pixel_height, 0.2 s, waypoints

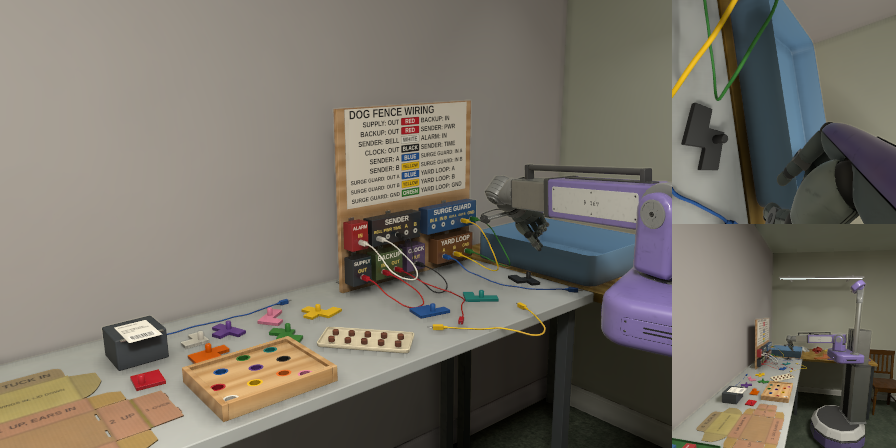R 587 493 1769, 47 85 -25, 46 2 89, 6, tips 15 30 122, 15 66 123, 6 36 86, -8 31 78, -18 32 70. Base. Camera 626, -1 22 97, 100 3 0

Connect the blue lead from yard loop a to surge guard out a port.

R550252112493491483501t500500500i500500500m500500500r500500500l500501500 B500500500
